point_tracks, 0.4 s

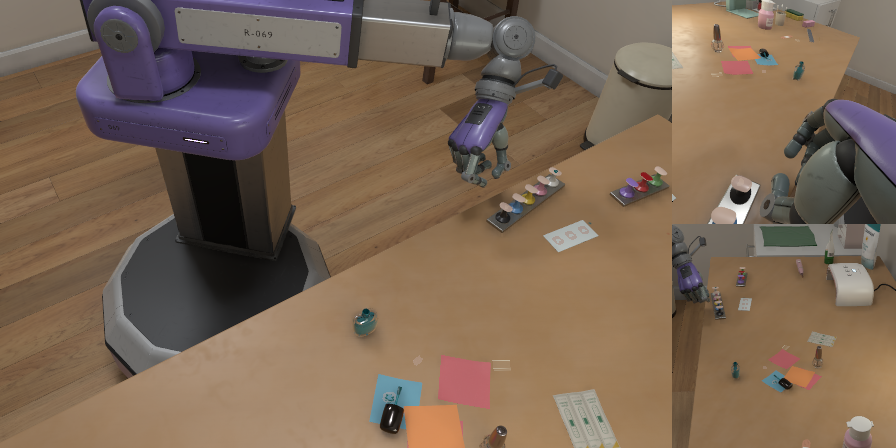R 253 -66 995, 26 85 45, -77 47 -44, 5, tips 18 31 104, 18 65 105, 6 36 87, -8 31 78, -18 32 71. Camera 766, 1 -67 -74
0: (477.2, 115.3, 0.941)
1: (493.2, 179.8, 1.000)
2: (483.3, 186.4, 0.989)
3: (0.018, 0.031, 0.104)
4: (0.018, 0.065, 0.105)
5: (0.006, 0.036, 0.087)
6: (-0.008, 0.031, 0.078)
7: (-0.018, 0.032, 0.071)

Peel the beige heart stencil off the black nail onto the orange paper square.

0: (480.5, 124.2, 0.958)
1: (496.3, 186.8, 1.018)
2: (486.6, 193.4, 1.007)
3: (0.018, 0.030, 0.103)
6: (-0.009, 0.031, 0.078)
